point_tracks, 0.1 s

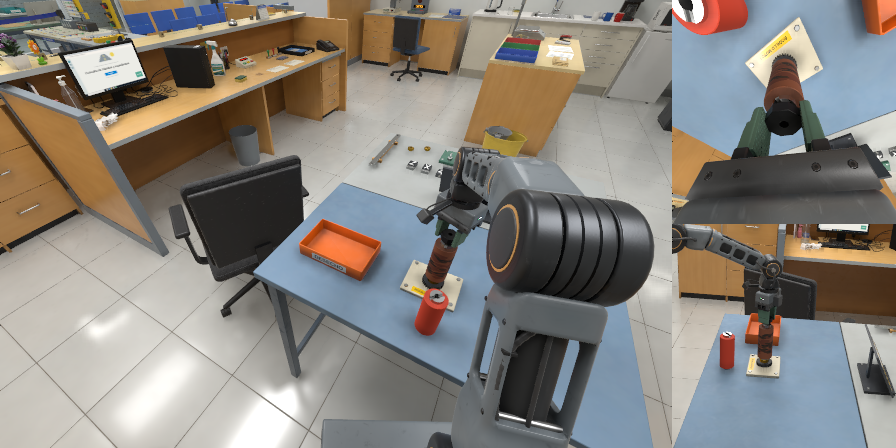R 275 26 698, 0 74 67, -59 -54 60, 38. Base. Camera 694, 0 -74 -67
0: (464.2, 193.1, 0.617)
1: (459.6, 240.6, 0.680)
2: (439.7, 227.0, 0.715)
base: (0.000, 0.000, 0.000)

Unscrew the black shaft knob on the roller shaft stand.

0: (464.8, 193.5, 0.617)
1: (459.7, 237.0, 0.690)
2: (439.3, 230.7, 0.705)
